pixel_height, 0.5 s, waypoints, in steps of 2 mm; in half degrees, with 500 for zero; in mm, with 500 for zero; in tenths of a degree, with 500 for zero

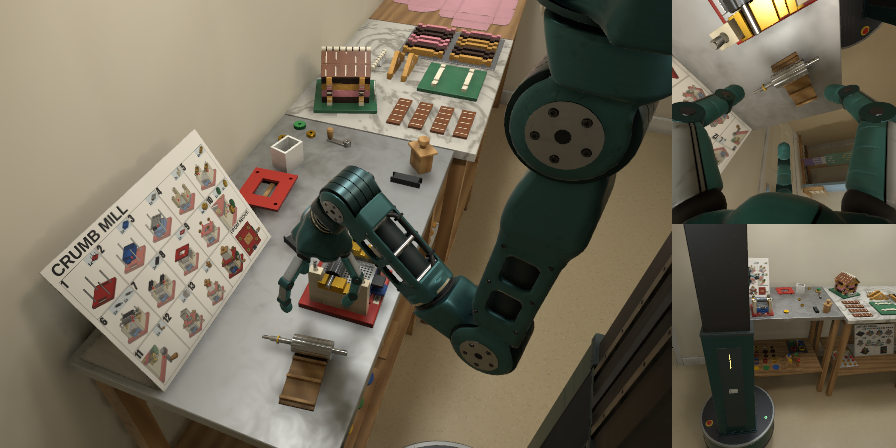R -42 676 546, -16 97 -18, 30 -12 -95, 102, tips 0 -59 152, 52 30 152, -51 29 152. Base. Camera 1700, 0 69 72, 100 0 0

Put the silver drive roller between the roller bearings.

R306336477510444494501t500500500i500500500m500500500 B500500500
